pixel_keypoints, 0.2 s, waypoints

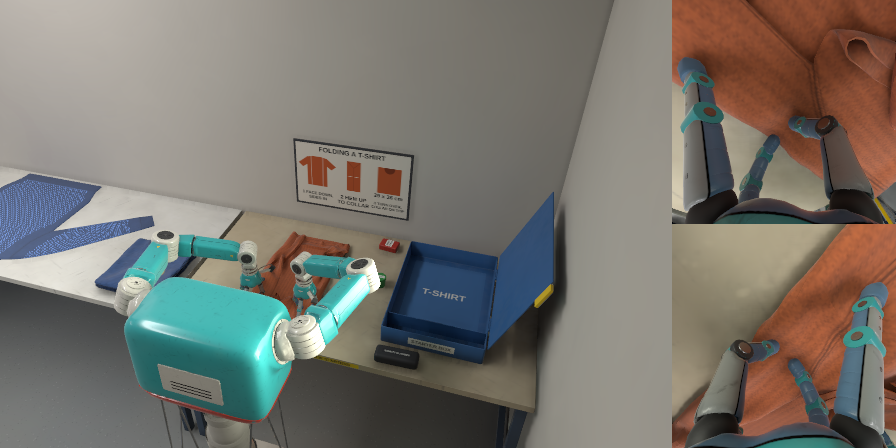R -113 314 2050, 2 81 59, -95 -17 26, 19, tips 0 -16 123, 92 0 112, 0 16 123, -96 0 108. L -321 279 2103, 0 81 58, 95 18 -26, 18, tips 0 16 123, 93 0 111, 0 -16 123, -96 0 108. Base. Camera 1456, -1 -82 -58

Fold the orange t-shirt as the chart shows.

R467591496474628495461624497t500499501i504500496m500502502r500500500 L413574496421611495409607497t500500500i504500496m500499500r500500500 B500500500
